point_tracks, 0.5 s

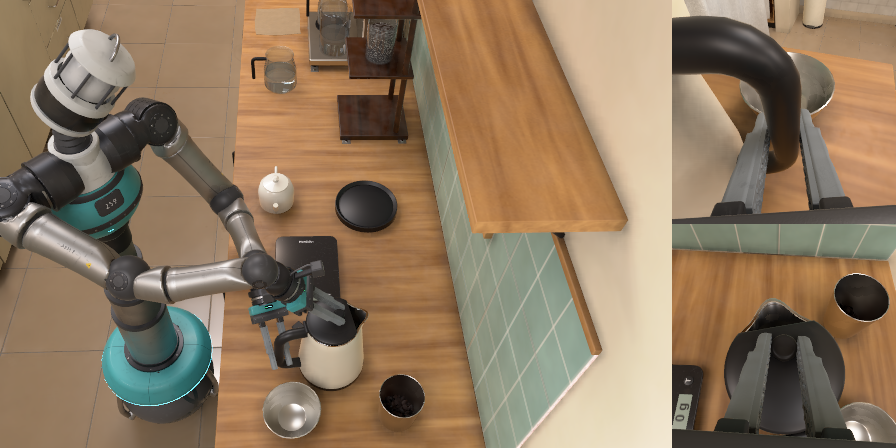R 5 193 1324, 67 45 60, 0 80 -60, 23. L -124 312 1392, 26 96 -10, -92 22 -31, 23. Camera 1386, 4 -62 -79
0: (298.5, 291.3, 1.253)
1: (337.5, 303.9, 1.337)
2: (337.6, 321.5, 1.311)
10: (267.1, 309.4, 1.404)
11: (271.2, 363.8, 1.385)
12: (289.3, 358.3, 1.398)

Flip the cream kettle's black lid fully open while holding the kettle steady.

0: (282.8, 292.3, 1.205)
1: (323.2, 302.4, 1.291)
2: (323.6, 311.4, 1.282)
10: (268.1, 308.6, 1.404)
11: (276.4, 361.7, 1.388)
12: (284.8, 359.3, 1.395)
